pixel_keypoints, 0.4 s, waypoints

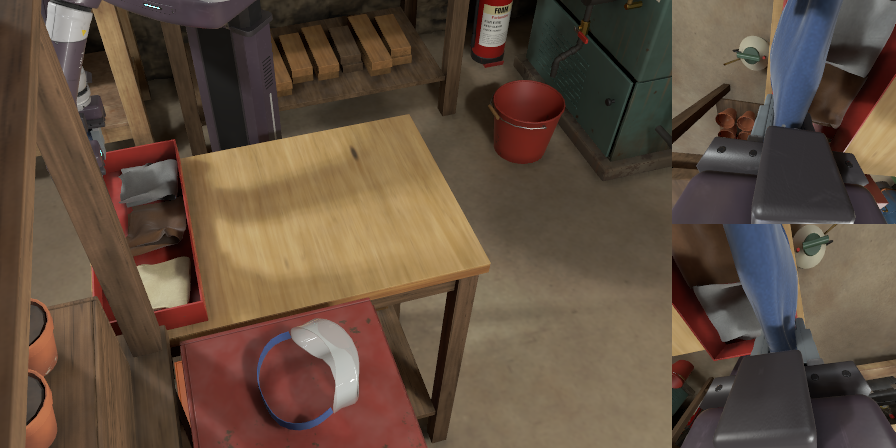R -513 -148 1461, 4 75 66, -98 17 -14, 32. L -483 -58 1376, 1 60 80, 97 -21 14, 27. Base. Camera 1874, -3 -68 -74

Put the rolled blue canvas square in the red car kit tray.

R244322498271393498251398498 L243394498270455497251460498 B500500500
